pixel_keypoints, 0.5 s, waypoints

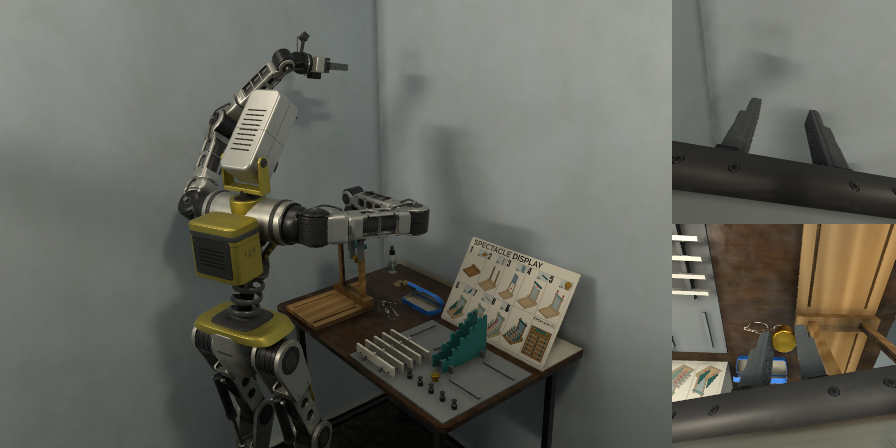R 69 108 1999, 5 94 34, -76 -18 62, 24. L 11 -519 1969, 83 -6 56, 55 25 -79, 48. Base. Camera 1018, -6 -94 -33

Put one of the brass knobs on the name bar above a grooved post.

R504455564508503569502503558 L471260500508265500497264500 B500500500
